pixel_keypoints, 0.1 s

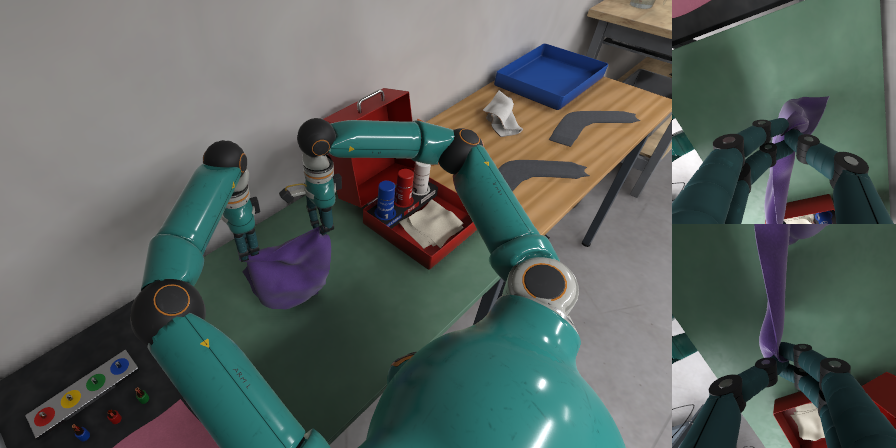R -30 9 1017, 3 72 69, -39 -63 67, 0, tips 0 -4 145, 12 0 147, -12 0 147. L -186 57 964, 3 71 70, -39 -64 66, 0, tips 0 9 144, 12 -3 147, -12 4 144. Base. Camera 948, -2 -71 -70

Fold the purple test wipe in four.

R466423488472492489468483489t500515492i500488494m500488494 L382472464393532467396542467t500488494i500511495m500506497 B500500500
